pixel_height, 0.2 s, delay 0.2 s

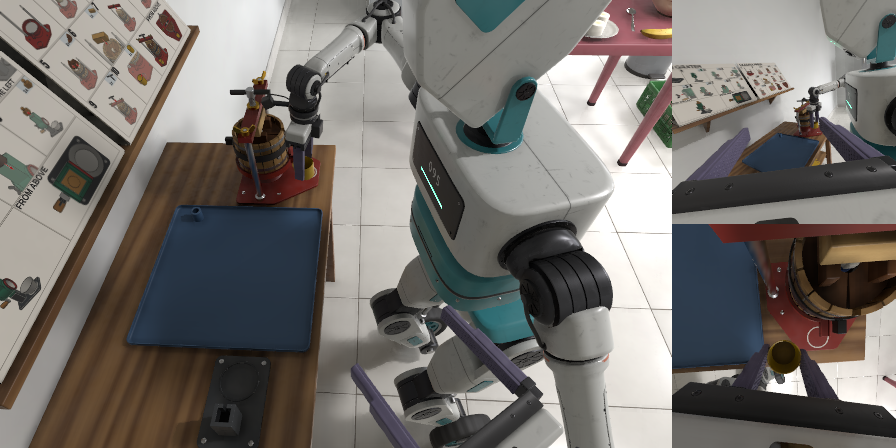R -106 802 847, -8 100 2, 27 1 96, 54. L 73 502 217, -55 7 83, 84 3 55, 128. Base. Camera 918, -2 78 63, 100 2 0

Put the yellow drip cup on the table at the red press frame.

R312149100504504510491 L407345416500500500500 B500500500
